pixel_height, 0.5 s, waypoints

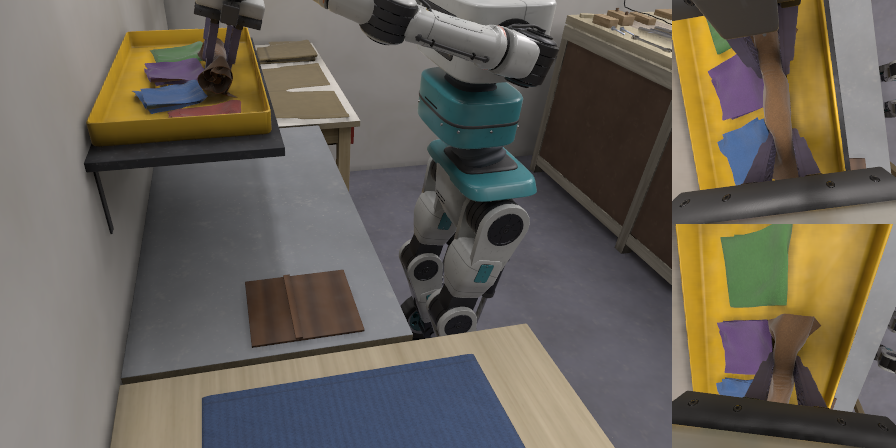R -272 364 1215, -24 96 -17, 94 27 20, 32. L -245 364 1096, -29 95 7, 94 27 20, 27. Base. Camera 756, 1 56 83, 100 -1 0

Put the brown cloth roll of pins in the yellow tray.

R219060380501500492494 L222077380502500493494 B500500500
